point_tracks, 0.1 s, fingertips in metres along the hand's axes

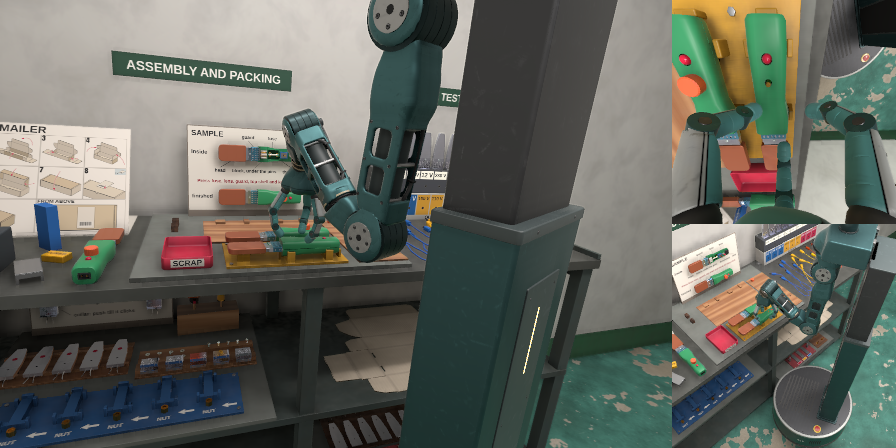R -89 18 919, -15 96 23, -20 20 -96, 59, tips 0 -38 152, 32 19 152, -33 19 152. Base. Camera 357, 8 -96 -27
0: (303.2, 179.3, 0.891)
1: (301.0, 227.4, 0.957)
2: (291.0, 235.0, 0.882)
3 thumb: (0.000, -0.038, 0.152)
4 index: (0.032, 0.019, 0.152)
5 middle: (-0.033, 0.019, 0.152)
base: (0.000, 0.000, 0.000)

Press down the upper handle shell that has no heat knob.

0: (308.1, 181.3, 0.882)
1: (305.6, 229.8, 0.948)
2: (295.9, 237.7, 0.872)
5 middle: (-0.032, 0.018, 0.152)
